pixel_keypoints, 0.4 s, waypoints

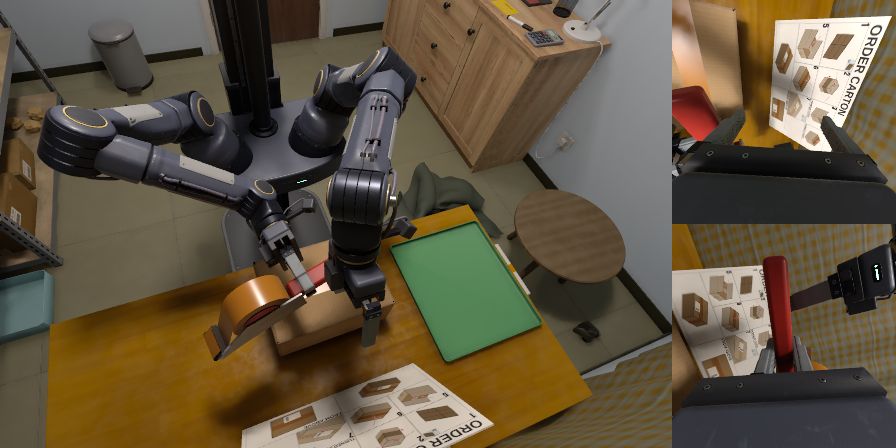R -51 115 655, 52 74 -42, -7 -46 -89, 22. L 29 145 599, -1 81 59, 37 55 -75, 110. Base. Camera 918, 7 -52 -85

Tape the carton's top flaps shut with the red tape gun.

R428544450463623448464618479 L519547501533673503502588502 B500500500
